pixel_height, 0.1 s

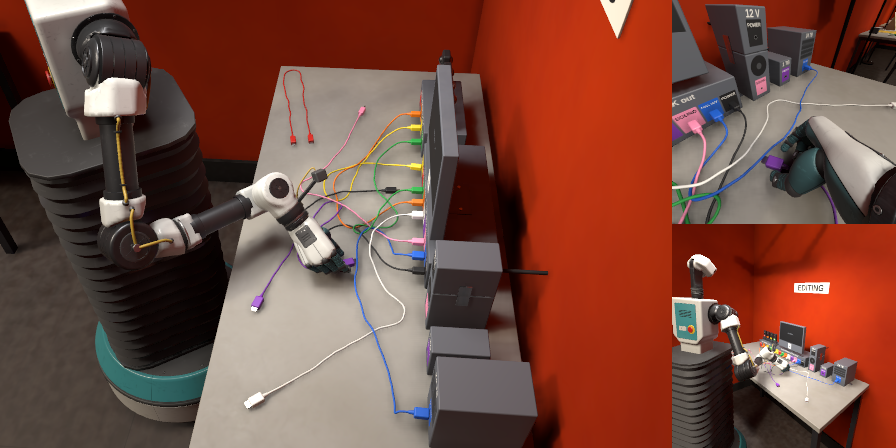R 14 1065 878, 53 83 17, 31 0 -95, 19, tips 15 23 124, 15 71 126, 7 43 74, -10 40 66, -22 39 60. Base. Camera 1089, 0 73 68, 100 0 0

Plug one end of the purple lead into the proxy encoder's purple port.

R343262016500499500501t500500500i500500500m500500500r500500500l500500500
